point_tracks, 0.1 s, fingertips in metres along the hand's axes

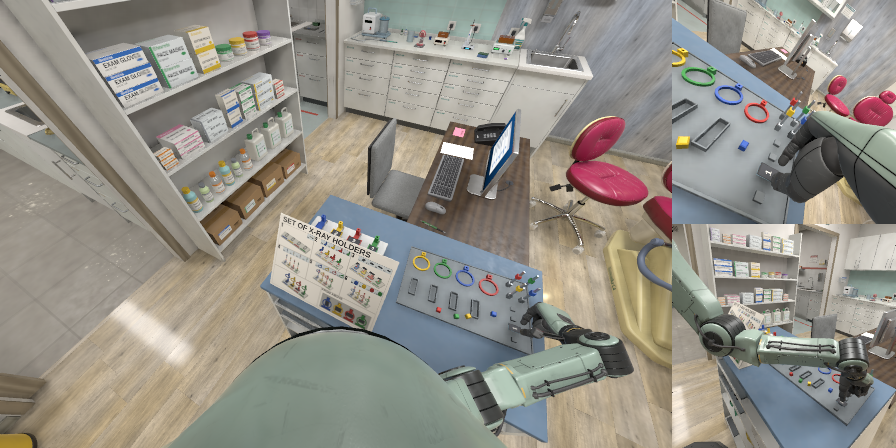R 615 333 776, -5 62 79, 47 -68 56, 5, tips 20 39 148, 21 73 150, 8 53 89, -13 49 80. Base. Camera 871, 0 -64 -77
0: (552.7, 313.9, 0.681)
1: (524.4, 329.1, 0.769)
2: (524.6, 322.2, 0.783)
3 thumb: (0.020, 0.039, 0.148)
4 index: (0.021, 0.073, 0.150)
5 middle: (0.008, 0.053, 0.089)
6 ring: (-0.013, 0.049, 0.080)
base: (0.000, 0.000, 0.000)

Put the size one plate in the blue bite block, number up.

0: (547.8, 313.3, 0.693)
1: (520.9, 328.8, 0.780)
2: (521.0, 321.9, 0.794)
5 middle: (0.008, 0.053, 0.090)
6 ring: (-0.013, 0.048, 0.080)
